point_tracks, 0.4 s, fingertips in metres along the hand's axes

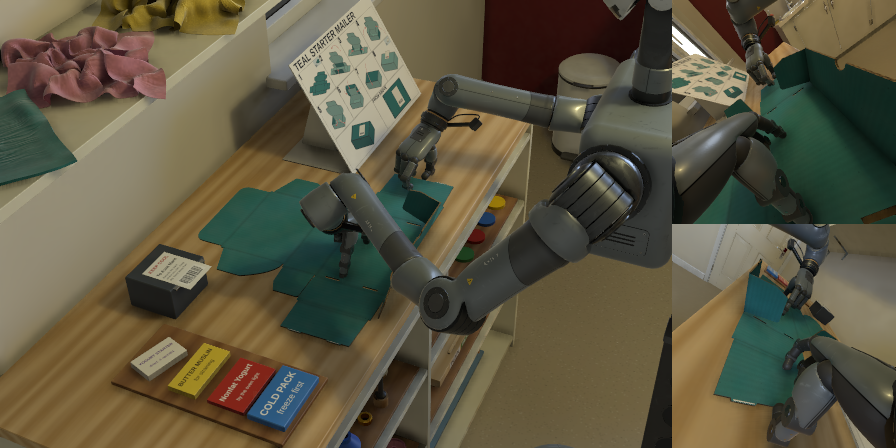R 183 -92 2186, -7 85 52, -71 32 -62, 31, tips 16 13 109, 27 77 109, 6 44 75, -13 40 67. L 36 62 1978, 6 79 62, -33 60 -73, 71, tips 17 15 121, 29 -102 125, 6 -44 75, -13 -40 67. Base. Camera 1248, -5 -80 -60
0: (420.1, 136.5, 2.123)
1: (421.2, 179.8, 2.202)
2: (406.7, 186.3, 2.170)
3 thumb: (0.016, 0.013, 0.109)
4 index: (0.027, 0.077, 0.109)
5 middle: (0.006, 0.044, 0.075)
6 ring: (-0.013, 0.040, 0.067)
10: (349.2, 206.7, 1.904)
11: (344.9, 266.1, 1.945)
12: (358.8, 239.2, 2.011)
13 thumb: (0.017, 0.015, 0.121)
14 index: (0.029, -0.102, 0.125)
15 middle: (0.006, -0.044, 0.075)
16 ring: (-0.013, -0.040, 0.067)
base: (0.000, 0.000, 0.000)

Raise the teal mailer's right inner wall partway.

0: (423.6, 126.5, 2.119)
1: (416.8, 174.8, 2.178)
2: (408.4, 176.9, 2.155)
3 thumb: (0.018, 0.028, 0.106)
4 index: (0.026, 0.065, 0.105)
5 middle: (0.006, 0.044, 0.072)
6 ring: (-0.013, 0.040, 0.064)
10: (349.8, 214.9, 1.917)
11: (346.4, 272.3, 1.959)
12: (358.2, 250.7, 2.016)
13 thumb: (0.016, 0.004, 0.124)
14 index: (0.028, -0.091, 0.127)
base: (0.000, 0.000, 0.001)
